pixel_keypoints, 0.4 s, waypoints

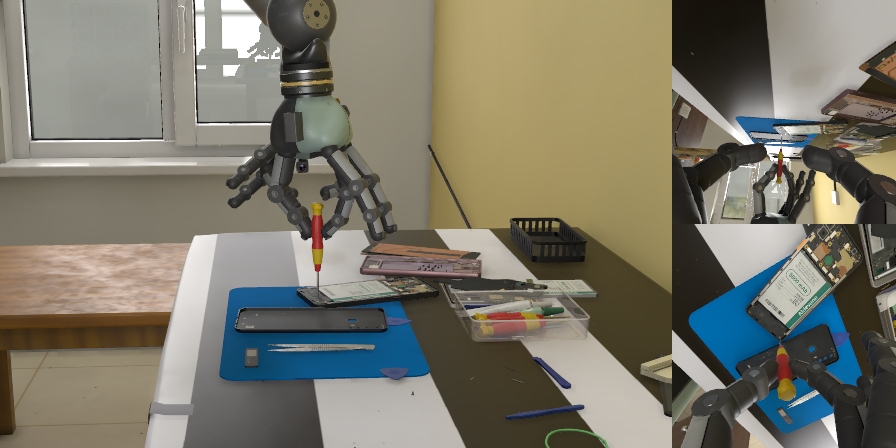R -21 1 1123, 7 98 17, 94 -1 -34, 5, tips 0 -13 144, 23 78 145, 0 11 146, -23 78 145. L -37 -35 1350, 4 84 -53, 100 -1 5, 29, tips 0 25 129, 23 -102 129, 0 -22 131, -23 -103 129. Base. Camera 1051, 0 -97 -22

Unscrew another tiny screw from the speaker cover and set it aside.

R471346495471504494488501505t500518491i500500499m500471484r500500500 L470355500492459500453459500t500501500i500500500m500500500r500501501
